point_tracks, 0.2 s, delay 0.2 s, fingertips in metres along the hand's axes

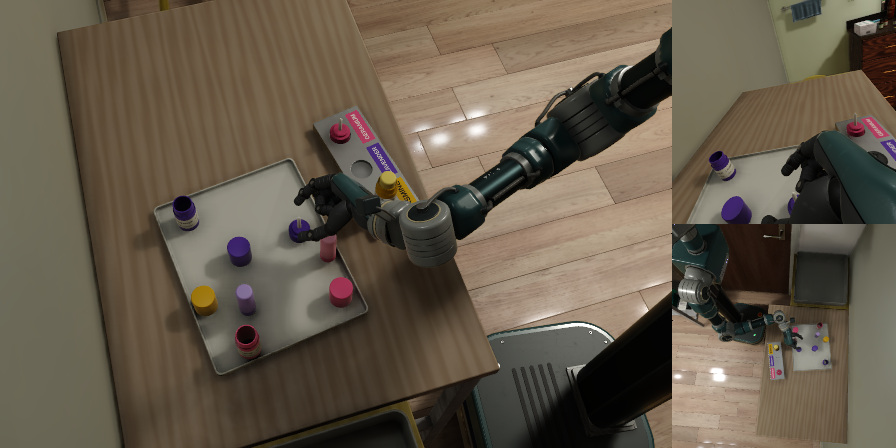R -50 -11 1090, -78 37 50, -13 -88 46, 30, tips 15 16 125, 15 78 125, 6 44 74, -10 40 66, -22 40 59. Camera 1896, 2 -46 -89
0: (365.2, 184.6, 1.030)
1: (304.2, 230.2, 1.078)
2: (300.7, 202.0, 1.101)
3 thumb: (0.015, 0.016, 0.125)
4 index: (0.015, 0.078, 0.125)
5 middle: (0.006, 0.044, 0.074)
6 ring: (-0.010, 0.040, 0.066)
7 little: (-0.022, 0.040, 0.059)

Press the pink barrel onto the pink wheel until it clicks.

0: (351.5, 241.5, 0.999)
1: (286.3, 287.6, 1.037)
2: (281.0, 257.5, 1.059)
3 thumb: (0.015, 0.015, 0.125)
6 ring: (-0.010, 0.040, 0.065)
7 little: (-0.021, 0.040, 0.059)
